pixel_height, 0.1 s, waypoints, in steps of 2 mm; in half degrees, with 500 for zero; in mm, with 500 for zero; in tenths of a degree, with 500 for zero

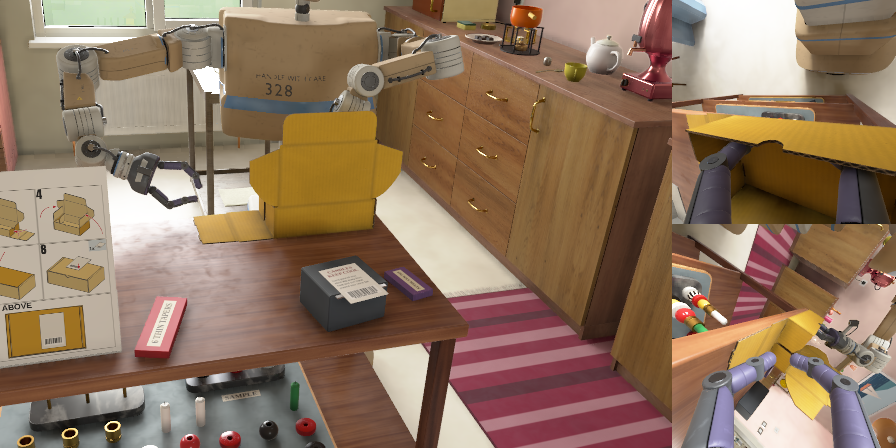R -278 637 1414, 93 35 9, 25 -80 54, 15, tips 0 -17 144, 0 14 144. L -31 662 1480, -40 91 -6, 87 40 29, 40, tips 0 28 146, 0 -28 146. Base. Camera 1497, 3 44 90, 100 -6 0

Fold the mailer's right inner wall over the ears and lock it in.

R187191425520514497515t500493502i500509503 L303191417500502500499t500500500i500500500 B500500500
